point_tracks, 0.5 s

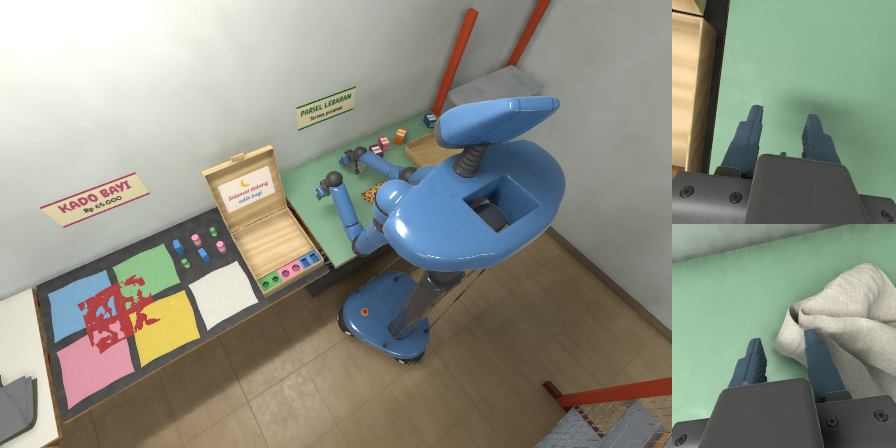R 49 -375 1948, -36 0 93, 84 -43 33, 39. L -66 -145 1652, -26 23 94, 84 -43 33, 40. Base. Camera 2323, 5 -54 -84
0: (351.5, 156.2, 1.836)
1: (339.1, 161.8, 1.939)
2: (347.3, 158.2, 1.958)
10: (327.6, 186.3, 1.539)
11: (327.1, 191.9, 1.662)
12: (316.9, 196.7, 1.641)
base: (0.000, 0.000, 0.000)

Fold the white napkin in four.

0: (350.1, 157.6, 1.862)
1: (337.9, 163.1, 1.964)
2: (346.1, 159.4, 1.983)
10: (327.6, 186.3, 1.539)
11: (327.0, 191.9, 1.662)
12: (316.9, 196.7, 1.642)
